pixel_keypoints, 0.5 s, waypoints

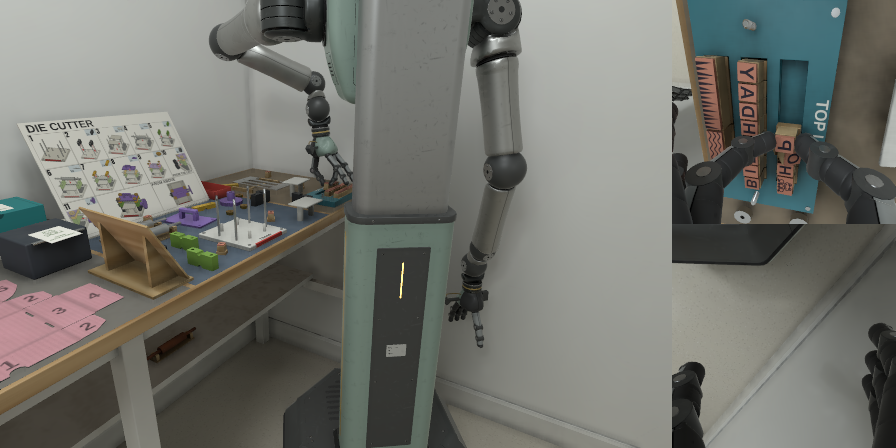R 430 341 1362, 3 94 35, -21 -33 92, 126, tips 0 -75 145, 23 74 147, 0 74 147, -23 74 147. L -29 -143 1389, 12 96 25, -85 -3 53, 13, tips 0 17 145, 23 -87 141, 0 -13 146, -23 -87 141. Base. Camera 1207, 2 -94 -34

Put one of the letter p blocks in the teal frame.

R633606500642674500619636500t500500500i500500500m500500500r500500500 L486384503488438500493438505t500496498i500500500m500507497r500500500 B500500500
